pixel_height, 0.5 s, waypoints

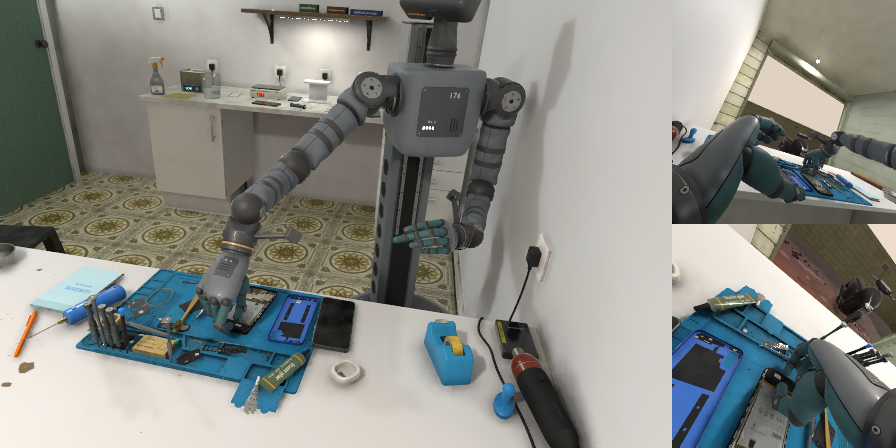R -166 550 680, 0 100 1, -31 1 -95, 5, tips 18 32 107, 18 59 108, 6 45 63, -10 43 55, -22 42 51. L 171 443 874, -97 14 -20, -8 60 80, 84, tips 15 2 125, 21 -96 125, 4 -96 125, -12 -97 122, -28 -97 106. Camera 558, 2 43 90, 100 -5 0

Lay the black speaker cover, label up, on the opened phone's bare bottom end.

R231327005501500500495t500507495i502491495m500500500r500500500l501499500 L403235116500500500499t500500500i500500500m500500500r500500500
